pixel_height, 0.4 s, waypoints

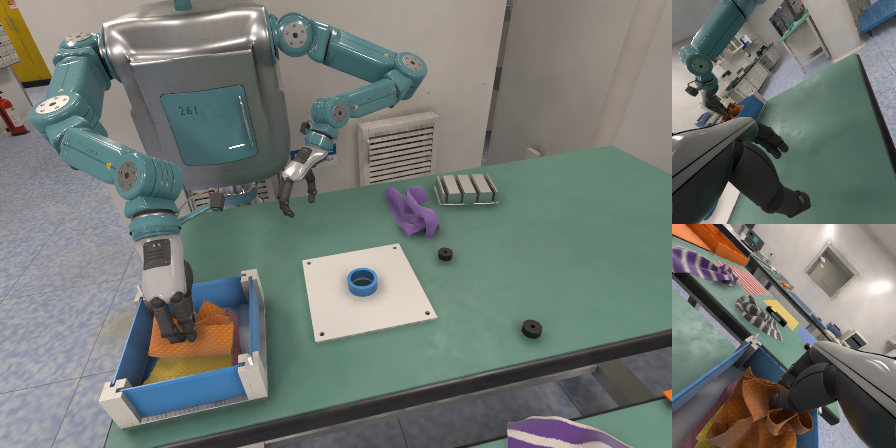R -243 409 345, 4 99 -16, 22 -16 -96, 0, tips 15 38 126, 19 53 126, 4 49 127. L -123 461 747, -5 100 -7, 63 9 77, 63, tips 15 -8 124, 21 -85 125, 4 -86 125. Base. Camera 503, -5 57 82, 100 8 0

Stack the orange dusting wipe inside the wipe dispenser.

R187317111509500502501t502525490i501484494m501491495 L299203043500500500501t500500501i500500501m500499500
